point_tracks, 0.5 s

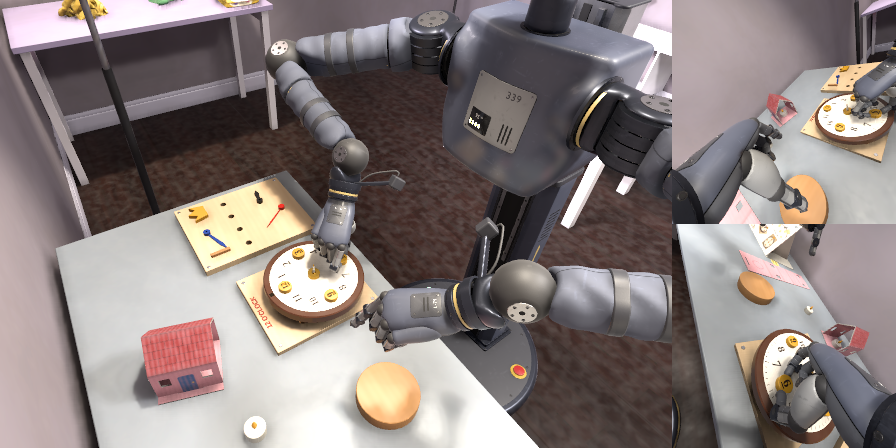R 8 81 932, -1 74 68, -31 64 -70, 12, tips 18 28 107, 17 64 108, 7 45 63, -10 43 56, -22 42 51. L 84 156 674, -16 55 82, 98 15 9, 65, tips 15 7 124, 15 -102 125, 6 -44 74, -10 -40 66, -22 -39 59. Base. Camera 726, 1 -74 -68
0: (340.2, 219.0, 0.851)
1: (341.3, 256.0, 0.944)
2: (336.7, 266.7, 0.921)
3: (0.018, 0.028, 0.107)
4: (0.017, 0.064, 0.108)
5: (0.007, 0.045, 0.063)
6: (-0.010, 0.043, 0.056)
7: (-0.022, 0.042, 0.051)
10: (414.6, 292.8, 0.576)
11: (417.2, 329.3, 0.678)
12: (362.8, 321.9, 0.670)
13: (0.015, 0.007, 0.124)
14: (0.015, -0.102, 0.125)
15: (0.006, -0.044, 0.074)
16: (-0.010, -0.040, 0.066)
17: (-0.022, -0.039, 0.059)
base: (0.000, 0.000, 0.000)

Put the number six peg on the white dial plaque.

0: (340.2, 223.4, 0.860)
1: (340.4, 261.6, 0.949)
2: (337.6, 268.3, 0.934)
3: (0.019, 0.044, 0.100)
4: (0.021, 0.048, 0.099)
6: (-0.011, 0.043, 0.056)
10: (414.5, 292.8, 0.576)
11: (417.2, 329.3, 0.678)
12: (362.6, 322.0, 0.670)
13: (0.015, 0.008, 0.125)
17: (-0.021, -0.040, 0.059)
